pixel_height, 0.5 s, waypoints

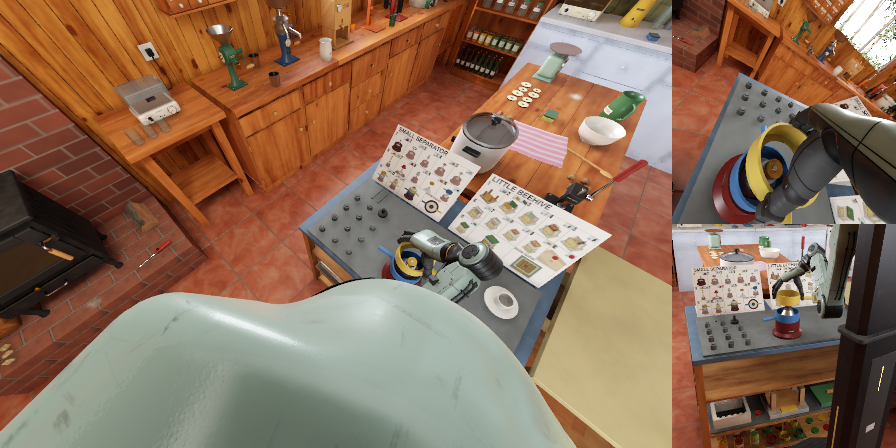R 268 719 304, 0 100 1, -41 0 91, 115, tips 20 -13 146, 27 130 146, 5 128 150, -16 124 146. Base. Camera 941, 0 85 52, 100 0 0

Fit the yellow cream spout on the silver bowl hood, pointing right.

R410261187501499497494t497510502i500489503m499489501r500497500 B500500500
